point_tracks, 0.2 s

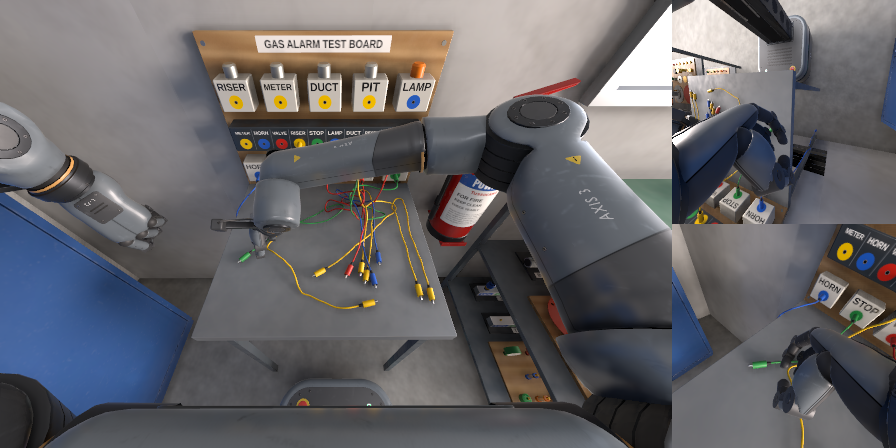R -189 58 546, -25 78 58, -29 -63 72, 6, tips 17 30 108, 25 63 109, 6 44 76, -13 40 67. L -372 -3 430, -30 -1 95, -63 -75 -21, 6, tips 17 -30 107, 25 -63 109, 6 -44 75, -13 -40 67. Base. Head 0 50. Camera 1281, 0 -65 -76
0: (260.3, 206.6, 0.477)
1: (257.5, 250.9, 0.537)
2: (257.1, 243.2, 0.556)
3: (0.017, 0.030, 0.108)
4: (0.025, 0.063, 0.109)
5: (0.006, 0.044, 0.076)
6: (-0.013, 0.040, 0.067)
10: (96.6, 221.7, 0.315)
11: (135.4, 216.3, 0.427)
12: (146.5, 226.6, 0.432)
13: (0.017, -0.030, 0.107)
14: (0.025, -0.063, 0.109)
15: (0.006, -0.044, 0.075)
16: (-0.013, -0.040, 0.067)
base: (0.000, 0.000, 0.000)
head: (-0.001, 0.869)

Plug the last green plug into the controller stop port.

0: (255.7, 209.4, 0.499)
1: (256.0, 249.6, 0.566)
2: (253.9, 242.1, 0.583)
3: (0.018, 0.030, 0.108)
10: (96.3, 221.8, 0.315)
11: (135.1, 216.3, 0.427)
12: (146.4, 226.8, 0.432)
13: (0.017, -0.031, 0.107)
15: (0.006, -0.044, 0.076)
